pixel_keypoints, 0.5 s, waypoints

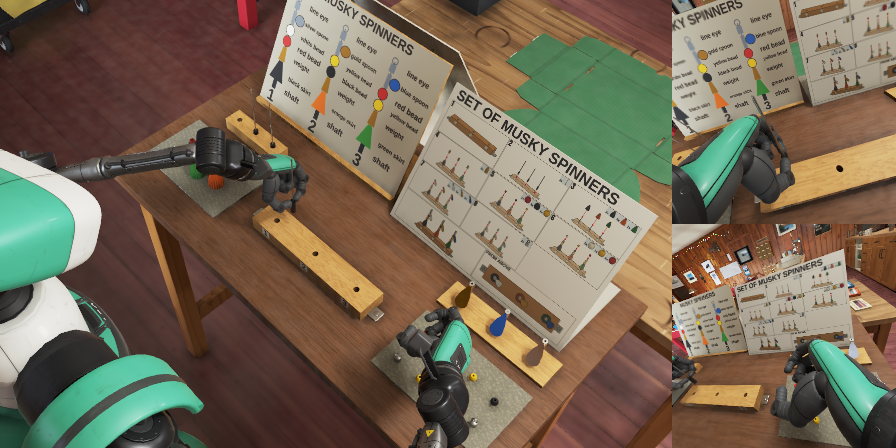R 128 157 1170, -47 -19 86, 81 -47 35, 11, tips 18 28 106, 18 65 107, 6 43 74, -10 40 66, -22 39 60. L -80 -37 1401, 28 75 60, -63 61 -48, 1, tips 18 -34 106, 18 -56 108, 6 -44 66, -10 -42 59, -21 -41 54. Base. Camera 1181, 1 -60 -80

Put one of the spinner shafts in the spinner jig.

R626683500573652501586639499t500500500i500499500m500500500r500500501l501500501 L480458460495538463501530461t500497499i501504498m500500501r500500500l500500500 B500500500
